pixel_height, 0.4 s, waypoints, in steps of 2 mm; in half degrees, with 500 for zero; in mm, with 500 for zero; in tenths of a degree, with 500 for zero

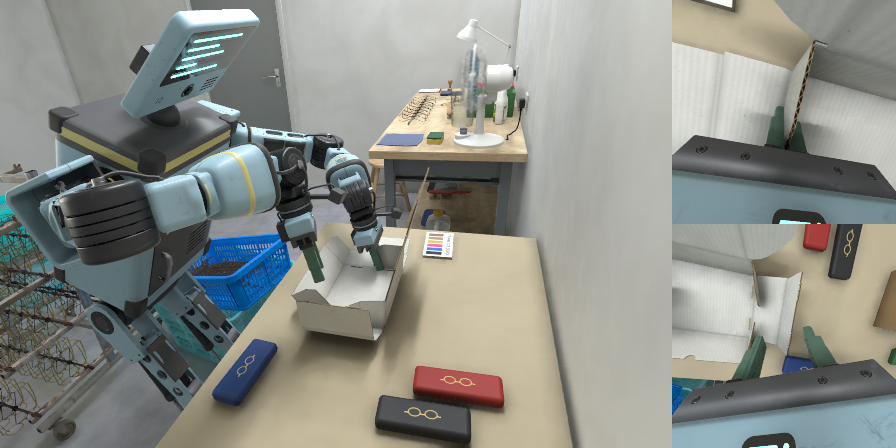R -73 443 690, 23 96 -16, 8 -18 -98, 53. L 69 616 959, 26 96 -7, -28 0 -96, 3. Base. Camera 1452, -4 45 89, 100 8 0

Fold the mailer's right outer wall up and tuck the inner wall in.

R309283497510468494513 L378270407501500503498 B500500500
